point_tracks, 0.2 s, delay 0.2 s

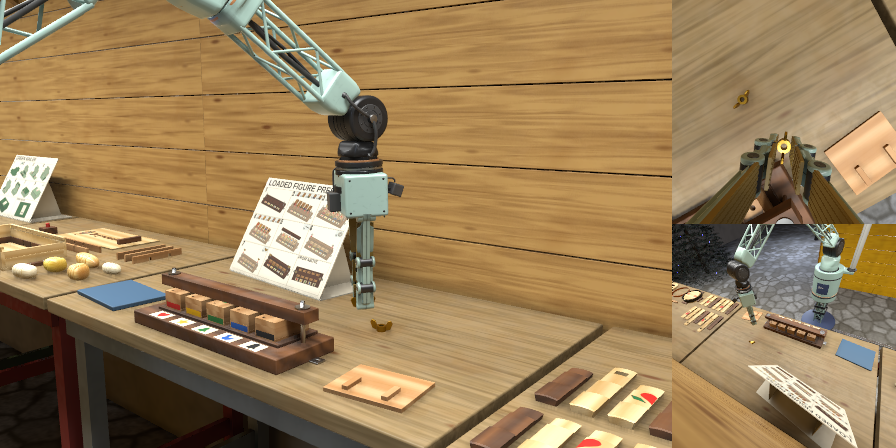R 53 137 1270, 4 98 19, 19 18 -97, 20. Base. Camera 1306, -1 -98 -17
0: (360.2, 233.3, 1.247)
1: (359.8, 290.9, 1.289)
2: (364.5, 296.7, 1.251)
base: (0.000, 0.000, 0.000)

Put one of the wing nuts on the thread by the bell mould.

0: (317.2, 215.7, 1.214)
1: (316.9, 276.3, 1.250)
2: (319.6, 280.5, 1.219)
